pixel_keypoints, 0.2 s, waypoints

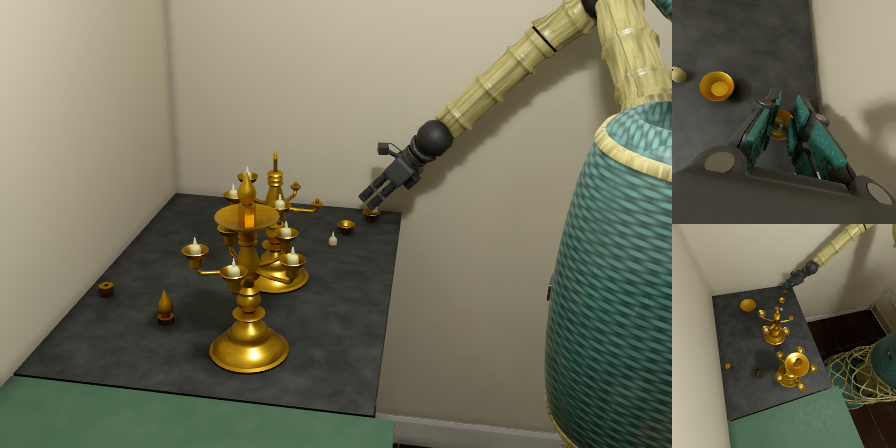R 91 -68 1847, -62 58 53, 38 -37 85, 19. Camera 772, 3 -91 -42

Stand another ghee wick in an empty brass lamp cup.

R563418504530465506534459502
